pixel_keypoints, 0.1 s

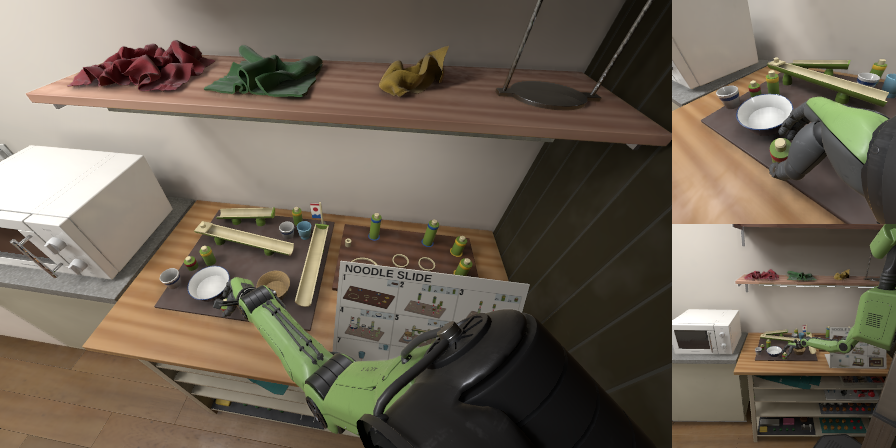R -321 234 827, -57 64 52, -14 -70 70, 48, tips 15 15 124, 23 78 125, 6 78 125, -10 40 66. Base. Head -40 45. Camera 794, 0 -71 -70

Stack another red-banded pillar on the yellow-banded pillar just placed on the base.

R408587508391636504394602511t500500500m500501500r500500499 B500500500
